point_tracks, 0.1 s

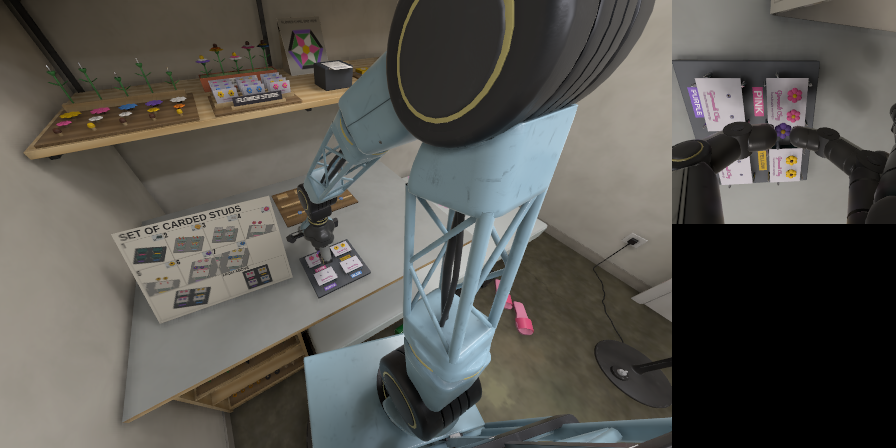R -59 101 800, -3 64 77, -43 -70 57, 12, tips 0 -19 158, 30 113 165, 0 16 160, -30 113 166. Base. Camera 1496, 0 -69 -72
0: (317.7, 230.6, 0.708)
1: (320.3, 254.7, 0.791)
2: (316.9, 247.9, 0.809)
3: (0.000, -0.019, 0.158)
4: (0.030, 0.113, 0.165)
5: (0.000, 0.016, 0.160)
6: (-0.030, 0.113, 0.166)
base: (0.000, 0.000, 0.000)

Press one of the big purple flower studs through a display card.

0: (318.3, 241.6, 0.682)
1: (320.7, 265.2, 0.766)
2: (317.6, 258.7, 0.782)
3: (0.000, -0.019, 0.157)
4: (0.030, 0.114, 0.165)
5: (0.000, 0.013, 0.159)
6: (-0.030, 0.113, 0.165)
